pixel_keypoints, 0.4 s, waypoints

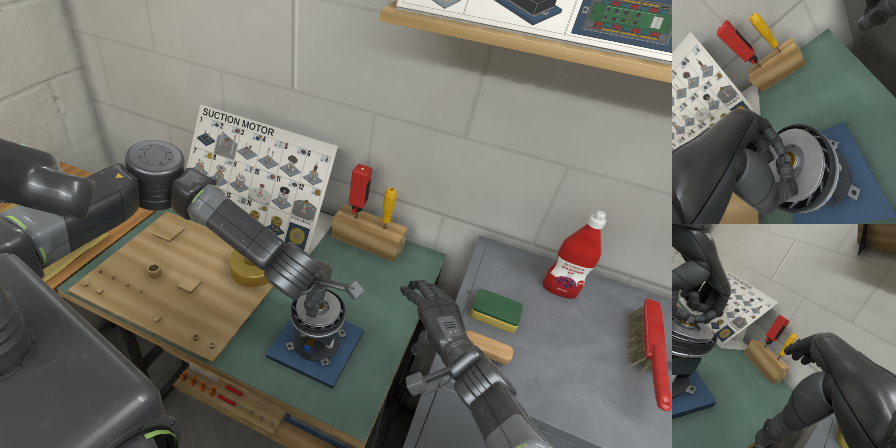R 147 184 911, -28 18 94, -11 -98 15, 96, tips 15 -12 123, 21 106 124, 4 106 125, -13 107 122, -28 104 102. L -38 164 950, -7 76 64, -28 60 -75, 3, tips 18 -33 107, 18 -58 109, 7 -44 74, -10 -40 66, -21 -40 60. Base. Camera 868, 7 -76 -64

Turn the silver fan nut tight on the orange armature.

R604641500578685500570595500t500500500i500500500r500500500 L484557502477620507485617495t500492496i501507496m500500495r500500495l501500496 B500500500
